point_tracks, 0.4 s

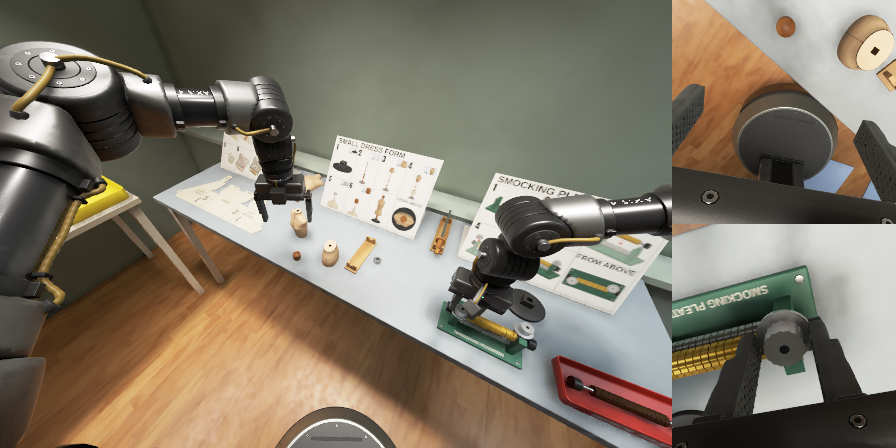R 319 215 564, 0 72 69, -85 -37 38, 36. L -132 -19 610, 0 72 69, 100 1 -1, 110. Base. Camera 1398, 0 -72 -69
0: (483.5, 282.8, 0.481)
1: (473.9, 314.1, 0.553)
2: (450.1, 302.6, 0.575)
10: (278.7, 177.9, 0.527)
11: (310.2, 216.1, 0.610)
12: (262.6, 215.6, 0.611)
base: (0.000, 0.000, 0.000)

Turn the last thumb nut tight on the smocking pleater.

0: (483.6, 282.9, 0.481)
1: (466.1, 310.4, 0.560)
2: (457.6, 306.3, 0.568)
10: (278.8, 178.0, 0.527)
11: (310.3, 216.1, 0.610)
12: (262.7, 215.6, 0.611)
